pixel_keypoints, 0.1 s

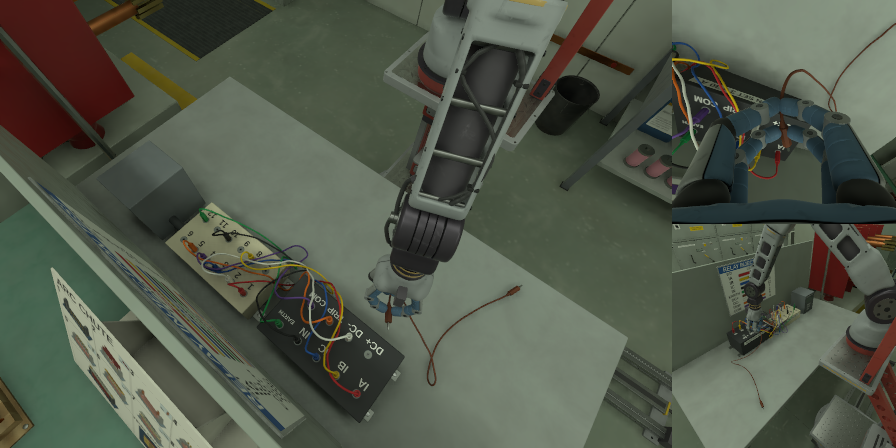R 105 145 646, -5 56 83, 96 25 -11, 0, tips 19 -9 143, 18 2 141, -18 10 143, -18 -11 144. Base. Camera 830, 1 -45 -89

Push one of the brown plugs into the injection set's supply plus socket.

R575557498555605492565611489t500526483i500468475m500461472r500540471 B500500500
